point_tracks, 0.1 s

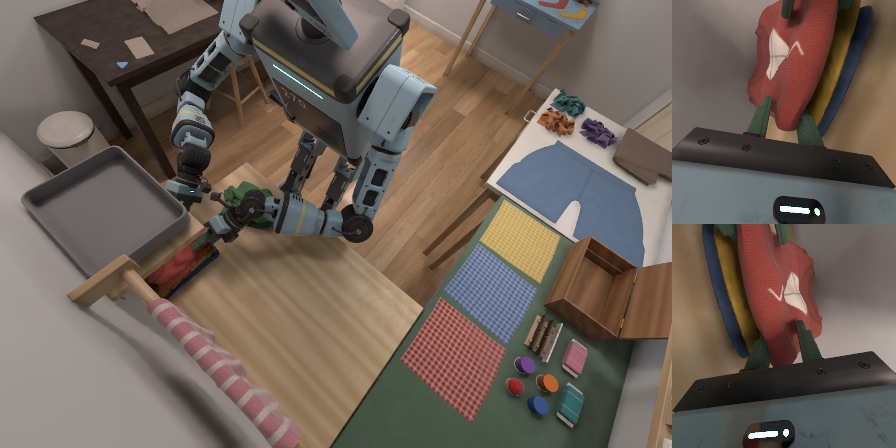R -489 -4 928, -31 95 5, -23 -2 -97, 33. L -403 64 907, -80 58 17, 21 0 98, 33. Base. Camera 1709, 14 -46 -87
0: (185.8, 183.9, 0.922)
1: (181.0, 221.8, 0.954)
2: (168.0, 221.3, 0.902)
10: (229.7, 221.1, 0.887)
11: (205.5, 243.9, 0.933)
12: (194.0, 245.0, 0.881)
base: (0.000, 0.000, 0.000)

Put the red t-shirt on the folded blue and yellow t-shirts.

0: (184.6, 183.6, 0.917)
1: (180.3, 221.8, 0.951)
2: (166.0, 221.2, 0.895)
10: (228.6, 220.8, 0.881)
11: (204.9, 243.6, 0.930)
12: (192.2, 244.9, 0.874)
